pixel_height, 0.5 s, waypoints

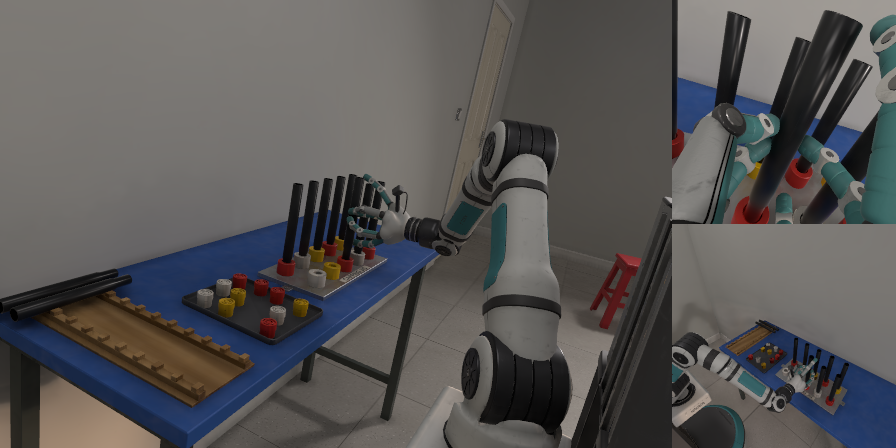R 104 307 1243, -87 5 48, 42 57 70, 66, tips 0 -19 145, 97 -32 140, 12 16 147, -50 68 147, -17 -7 146. Base. Camera 475, 4 26 96, 99 -17 0

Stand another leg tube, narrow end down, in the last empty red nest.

R353223143500500500486t500505497i500500500m491487492r500500500l506504497 B500500501
